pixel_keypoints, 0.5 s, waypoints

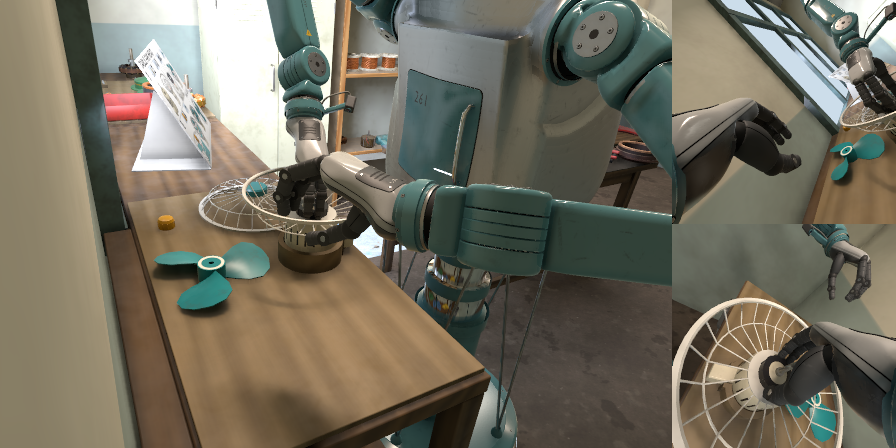R -40 -36 772, -7 89 46, 12 46 -88, 48, tips 15 14 124, 22 77 125, 4 76 126. L -36 -4 514, -63 43 65, 56 83 -1, 28, tips 15 -25 125, 21 -68 125, 4 -69 125. Base. Camera 440, 6 -89 -46

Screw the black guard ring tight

R479363499478458492473477508t501514499i499492499m499494498 L541410499480521499454463499t500500500i500500500m500500500 B500500500
